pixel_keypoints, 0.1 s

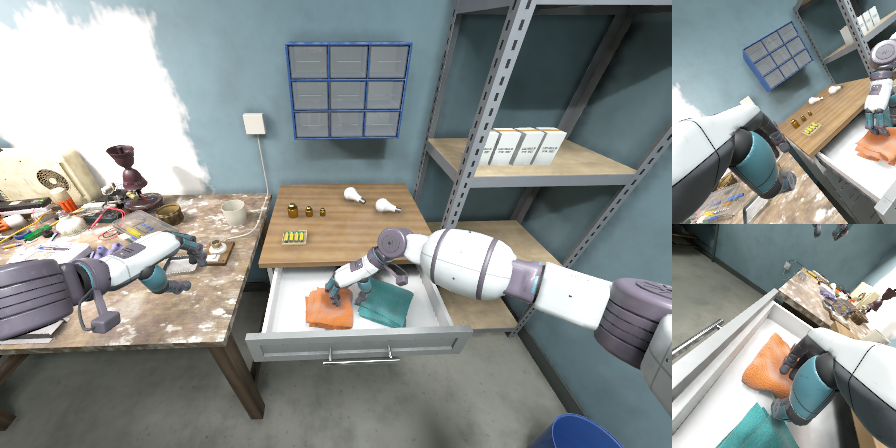R 38 235 783, -4 79 61, -100 -2 -3, 46, tips 21 25 153, 30 91 154, 6 91 155. L -321 106 557, 12 49 87, -26 86 -45, 36, tips 22 -30 153, 30 -86 154, 6 -87 154. Base. Head 0 37. Camera 1403, 0 -80 -60

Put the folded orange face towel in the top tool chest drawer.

R515568488524608489500607489t500500500i500500500m500500500 L314538500347590497362551503t500500500i500500500m500499500 B500500500
